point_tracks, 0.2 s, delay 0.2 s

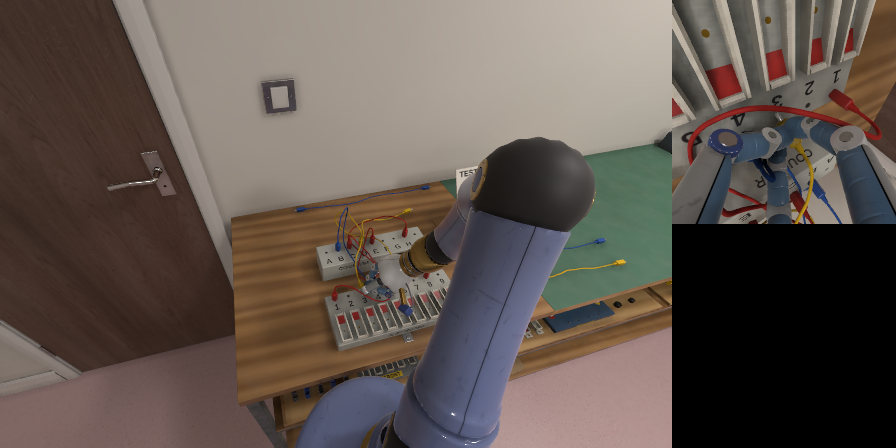R 80 165 768, -54 49 68, -76 -63 -15, 0, tips 0 1 140, 9 4 145, -10 -2 144. Base. Head -15 44. Camera 1509, 0 -72 -69
0: (398.6, 269.6, 0.686)
1: (369.1, 290.1, 0.770)
2: (363.3, 285.3, 0.767)
3: (0.000, 0.001, 0.140)
4: (0.009, 0.004, 0.145)
5: (-0.010, -0.002, 0.144)
base: (0.000, 0.000, 0.000)
head: (-0.264, 0.767)

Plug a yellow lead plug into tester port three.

0: (389.2, 257.7, 0.686)
1: (369.3, 287.4, 0.764)
2: (362.6, 283.1, 0.765)
3: (0.000, -0.003, 0.143)
4: (0.002, 0.001, 0.141)
5: (-0.002, 0.001, 0.141)
